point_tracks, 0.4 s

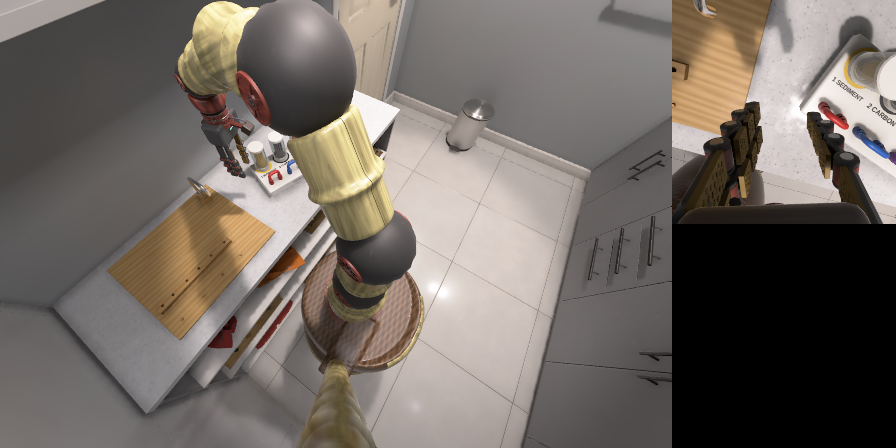R -303 -189 744, -3 45 89, 25 -86 45, 46. Base. Camera 795, 0 -45 -89
0: (225.4, 134.0, 0.637)
1: (235.4, 171.7, 0.729)
2: (244.3, 156.3, 0.759)
base: (0.000, 0.000, 0.000)

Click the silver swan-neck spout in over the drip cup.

0: (194.7, 136.9, 0.619)
1: (205.7, 173.7, 0.714)
2: (221.5, 160.0, 0.740)
